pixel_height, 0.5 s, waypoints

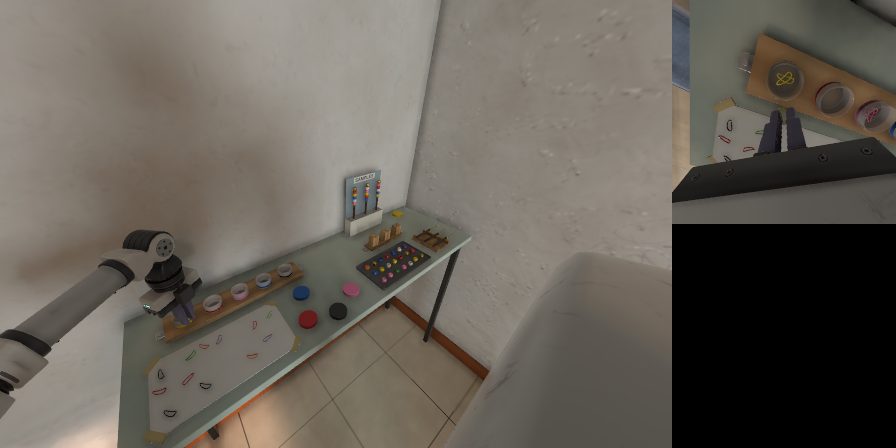R -381 497 373, 0 100 0, 31 0 95, 9. Base. Camera 552, 0 51 86, 100 0 0

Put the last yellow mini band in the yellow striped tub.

R179312044501502500497 B500500500
